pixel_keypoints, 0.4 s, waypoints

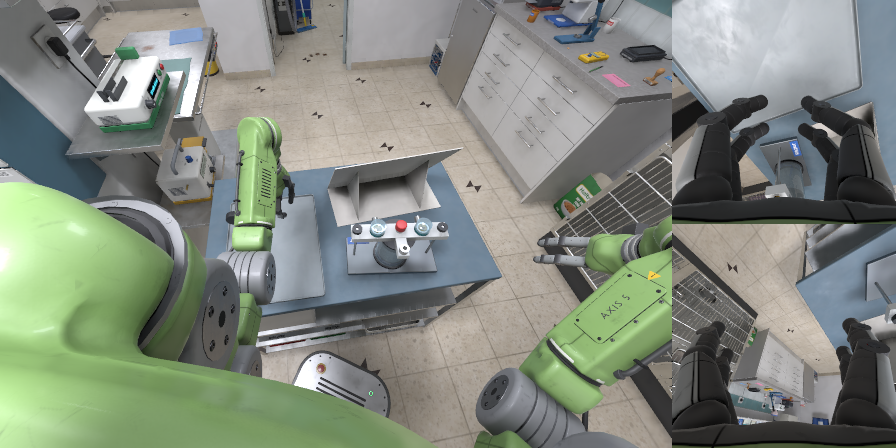R 504 78 520, 30 22 93, -90 -27 35, 126, tips 18 -74 147, 18 74 147, -18 74 147, -18 -74 147. L -165 -55 776, 1 55 84, 28 -81 52, 36, tips 19 26 147, 18 -26 146, -18 -26 147, -18 26 147. Base. Head 23 57. Camera 822, 0 -54 -84

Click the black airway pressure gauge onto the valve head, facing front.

R789546500792574500704539500t500500500r500500500 L388433577404460570400483565t500500500i500500500m500499500r500500500 B500500500 E500500
